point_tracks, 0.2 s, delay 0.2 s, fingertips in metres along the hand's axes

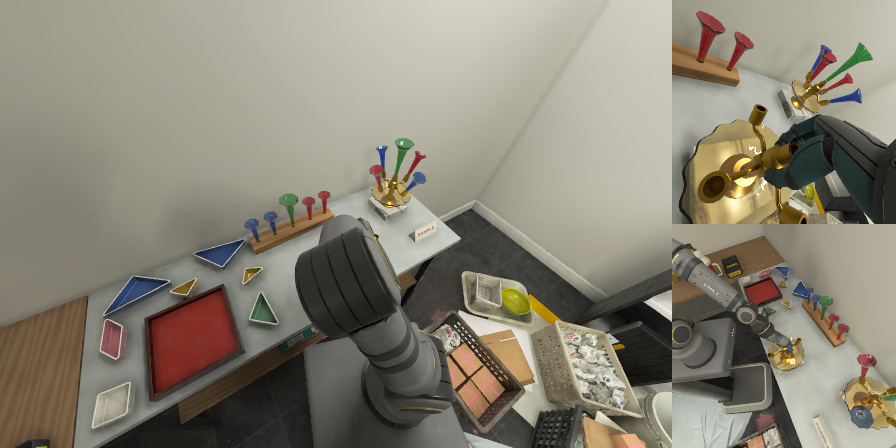R 76 70 755, -2 65 76, 40 -69 61, 27, tips 13 20 105, 20 60 106, 5 59 106. Camera 769, 3 -65 -76
0: (362.8, 220.0, 0.664)
1: (356.0, 250.3, 0.741)
2: (361.0, 239.5, 0.769)
3 thumb: (0.013, 0.020, 0.105)
4 index: (0.020, 0.060, 0.106)
5 middle: (0.005, 0.059, 0.106)

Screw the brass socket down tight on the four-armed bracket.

0: (362.4, 220.2, 0.664)
1: (354.6, 247.3, 0.748)
2: (361.4, 242.5, 0.761)
3 thumb: (0.013, 0.025, 0.103)
4 index: (0.019, 0.056, 0.104)
5 middle: (0.005, 0.057, 0.104)
